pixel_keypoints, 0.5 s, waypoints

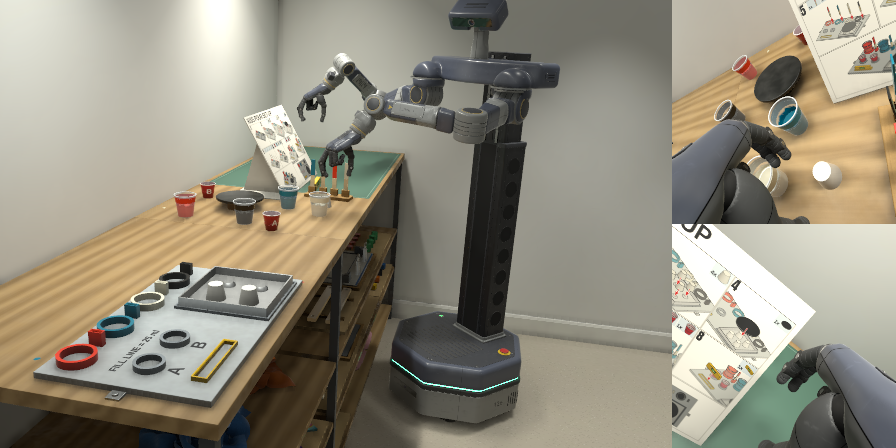R -91 -410 2438, -4 96 28, -98 -9 19, 59, tips 15 10 124, 24 84 125, 6 84 125, -10 40 66, -22 39 60. L 4 -163 1987, -3 96 29, 98 -3 21, 60, tips 14 -9 124, 24 -84 126, 7 -84 125, -10 -41 66, -22 -39 59. Base. Camera 538, 4 -96 -29

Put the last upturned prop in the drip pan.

R452297527462344524441341530t500500500i500500500m500500500r500500500l500500500 L490382513502438513476438512t500500500i500500500m500500500l500500500 B500500500
